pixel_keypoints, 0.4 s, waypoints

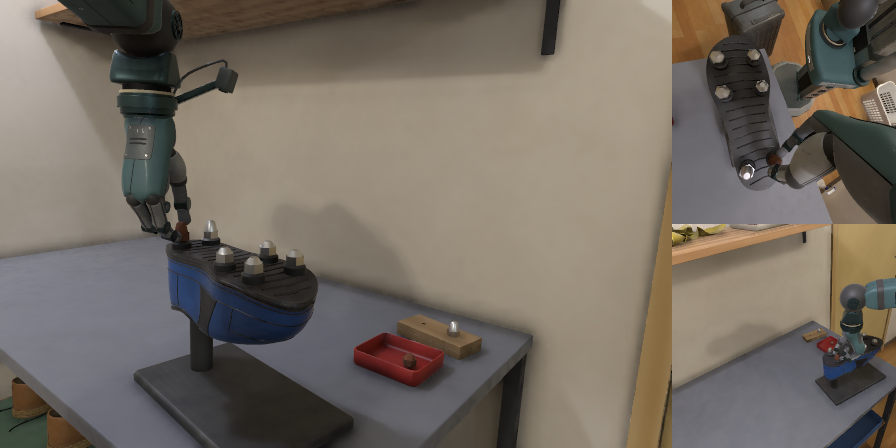R -200 2 599, 10 69 72, -19 72 -66, 6, tips 15 31 124, 16 61 125, 7 44 69. Base. Camera 328, 4 -98 -17

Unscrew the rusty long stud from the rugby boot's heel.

R291384511349486501334511498t500496500i500504500m500500501 B500500500
